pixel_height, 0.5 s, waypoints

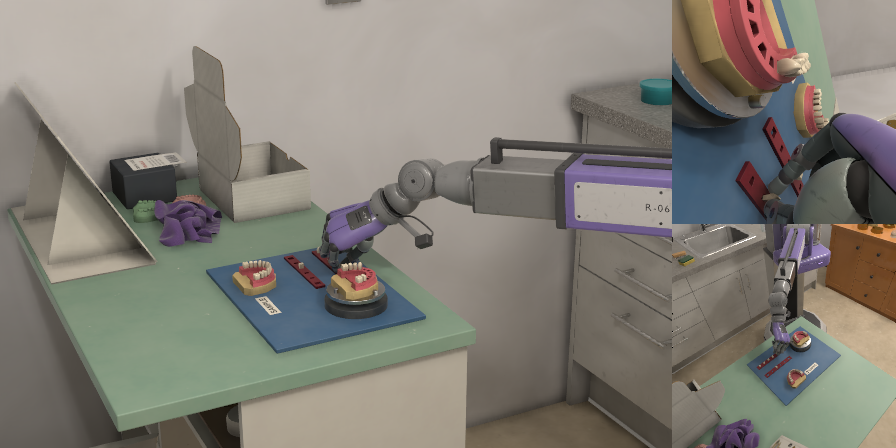R -9 783 1790, -18 82 54, -95 0 -32, 0, tips 15 41 122, 21 57 121, 6 37 87, -9 31 78, -18 32 71. Base. Camera 812, -1 37 93, 100 2 0

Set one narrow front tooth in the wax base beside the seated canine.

R341243069500497501500t499505498i499497499m500499500r499500499l501500501 B500500500
